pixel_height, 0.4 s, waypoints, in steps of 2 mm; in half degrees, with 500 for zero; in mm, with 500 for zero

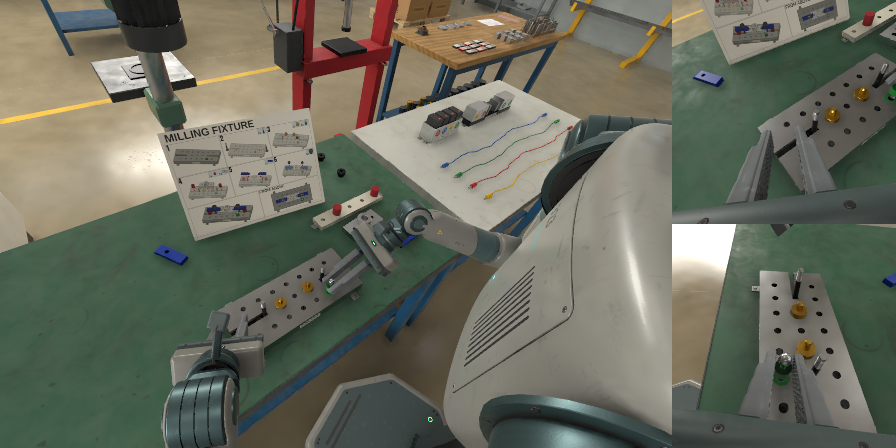R 58 676 395, -68 65 -35, -46 0 89, 21. L -141 612 260, -11 69 72, 99 0 15, 28. Camera 1603, 8 75 66, 99 -10 0

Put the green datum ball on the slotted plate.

R330285460500500500479 L233321496
